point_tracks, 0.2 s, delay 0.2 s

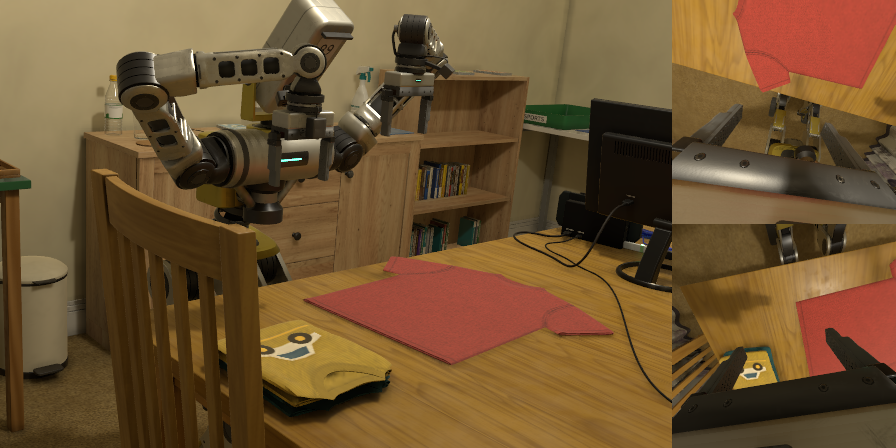R -67 -87 1488, -8 96 25, 71 -12 69, 110. L 148 -204 1744, -8 96 25, -71 12 -69, 110. Base. Camera 1302, 8 -96 -25
0: (303.1, 110.2, 1.457)
1: (271.4, 178.6, 1.443)
2: (324.2, 172.7, 1.532)
10: (409.3, 71.7, 1.714)
11: (383.3, 129.5, 1.699)
12: (422.8, 126.9, 1.789)
base: (0.000, 0.000, 0.000)

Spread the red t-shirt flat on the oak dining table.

0: (303.0, 109.9, 1.458)
1: (271.4, 178.4, 1.443)
2: (324.1, 172.5, 1.533)
10: (409.1, 71.6, 1.714)
11: (383.3, 129.4, 1.700)
12: (422.7, 126.8, 1.790)
base: (0.031, 0.000, -0.013)
